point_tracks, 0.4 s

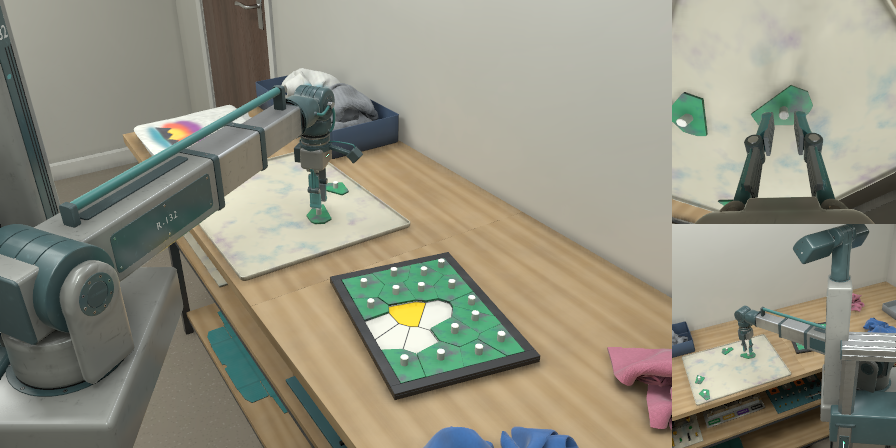R -40 -59 1489, 3 87 50, -32 48 -81, 24. Base. Camera 743, -3 -87 -50
0: (315.0, 148.7, 1.429)
1: (320.7, 192.9, 1.507)
2: (314.1, 201.5, 1.471)
base: (0.000, 0.000, 0.000)

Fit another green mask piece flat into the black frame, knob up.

0: (315.7, 153.9, 1.436)
1: (321.4, 197.5, 1.514)
2: (314.8, 206.2, 1.478)
